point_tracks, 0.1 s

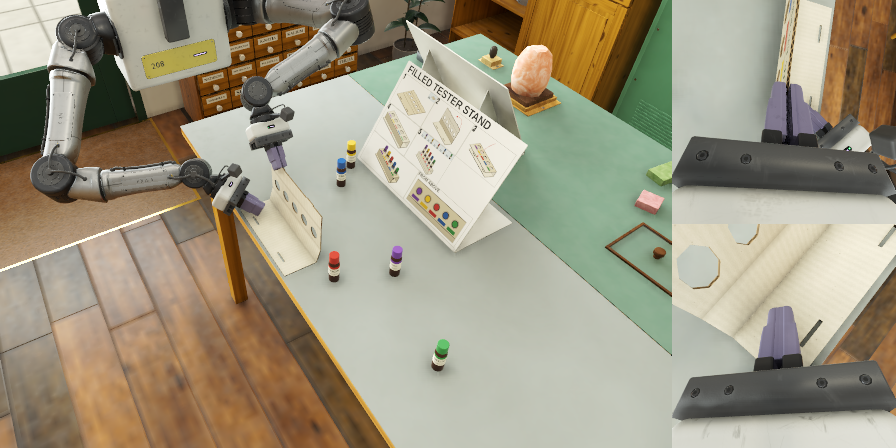R -198 -41 1377, 85 49 18, -26 69 -68, 0. L -137 -145 1313, 31 95 5, -85 30 -42, 2. Base. Camera 986, 1 -70 -72
0: (214.4, 182.9, 1.355)
1: (258.2, 204.3, 1.383)
2: (255.4, 209.6, 1.370)
10: (262.3, 115.0, 1.307)
11: (273.8, 164.0, 1.309)
12: (282.2, 161.6, 1.318)
base: (0.000, 0.000, 0.000)

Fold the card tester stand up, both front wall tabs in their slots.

0: (214.3, 185.7, 1.364)
1: (257.3, 207.6, 1.394)
2: (254.5, 212.9, 1.381)
10: (249.0, 122.2, 1.302)
11: (269.2, 168.9, 1.314)
12: (276.4, 165.1, 1.319)
